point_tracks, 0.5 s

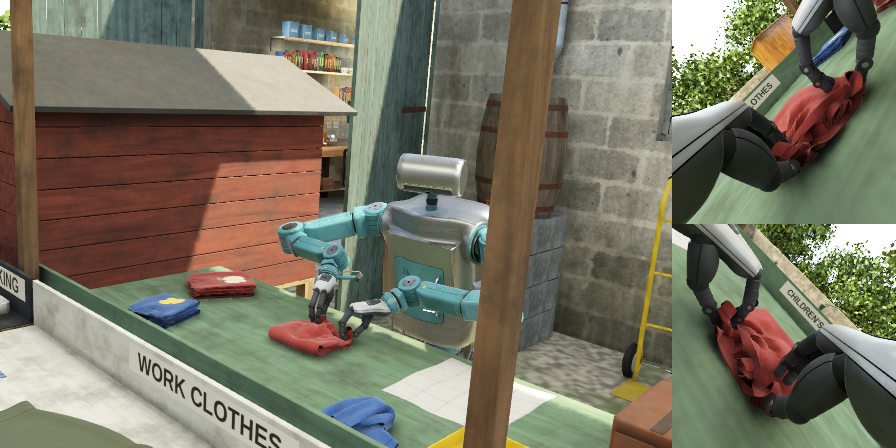R -50 277 2009, -18 97 -14, -30 -19 -94, 25, tips 15 27 124, 21 67 125, 4 67 125. L 34 317 1918, -46 89 5, 83 41 37, 4, tips 17 -40 122, 21 -59 125, 4 -60 124. Base. Camera 718, 6 -98 -20
0: (325.5, 277.0, 2.026)
1: (320.3, 317.6, 2.030)
2: (315.5, 316.6, 1.988)
3: (0.015, 0.027, 0.124)
4: (0.021, 0.067, 0.125)
5: (0.004, 0.067, 0.125)
10: (366.9, 298.1, 1.912)
11: (350.6, 337.1, 1.922)
12: (343.5, 334.1, 1.913)
13: (0.017, -0.040, 0.122)
14: (0.021, -0.059, 0.125)
15: (0.004, -0.060, 0.124)
base: (0.000, 0.000, 0.000)

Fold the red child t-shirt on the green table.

0: (326.0, 276.7, 2.028)
1: (321.9, 317.0, 2.042)
2: (315.6, 316.5, 1.988)
3: (0.015, 0.020, 0.124)
4: (0.021, 0.073, 0.125)
5: (0.004, 0.073, 0.125)
10: (366.8, 299.2, 1.912)
11: (350.1, 338.1, 1.922)
12: (344.2, 335.6, 1.914)
13: (0.018, -0.060, 0.113)
14: (0.020, -0.043, 0.119)
15: (0.005, -0.053, 0.121)
